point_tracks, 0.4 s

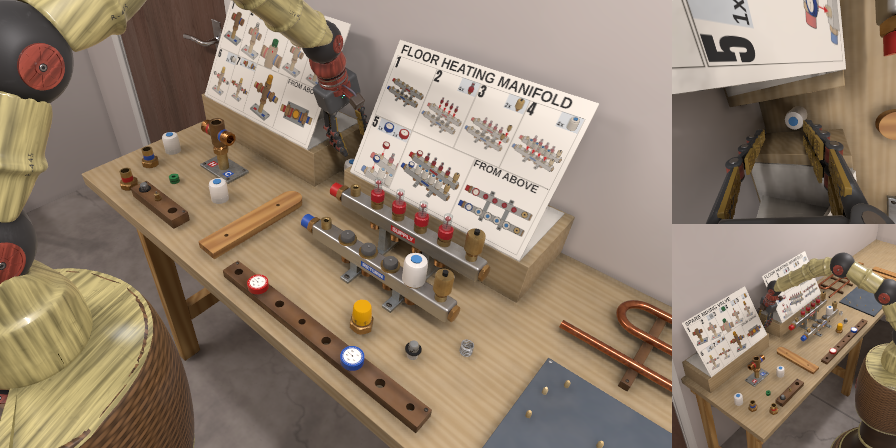R 38 -211 1227, 24 55 80, -76 62 -20, 62. Base. Camera 760, 0 -76 -65
0: (339.0, 99.5, 1.131)
1: (363.0, 126.5, 1.235)
2: (337.7, 146.4, 1.219)
base: (0.000, 0.000, 0.000)

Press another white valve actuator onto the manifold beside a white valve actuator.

0: (339.0, 111.3, 1.149)
1: (362.7, 136.8, 1.254)
2: (337.7, 156.5, 1.237)
